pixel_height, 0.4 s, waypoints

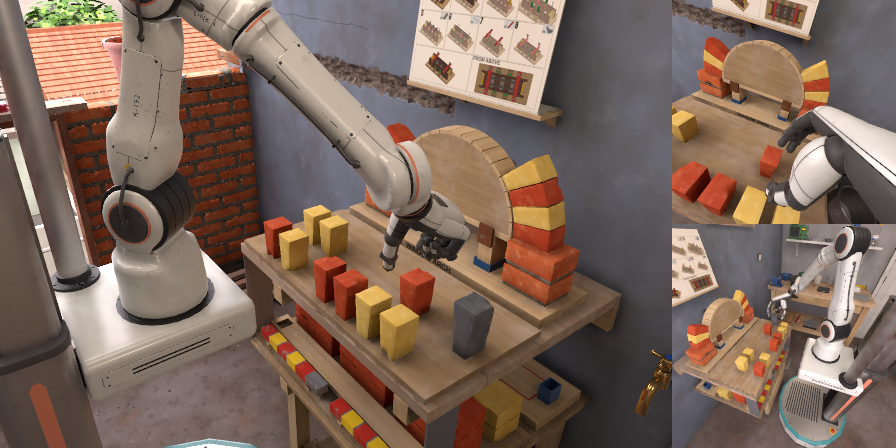R 135 518 867, -18 94 30, 82 -2 57, 68, tips 21 22 177, 33 111 178, 9 111 178, -14 57 94, -30 55 84. Base. Camera 709, 0 46 89, 100 1 0

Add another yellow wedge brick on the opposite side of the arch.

R373279140490499495499t500499500r500500500l500500500 B500500500
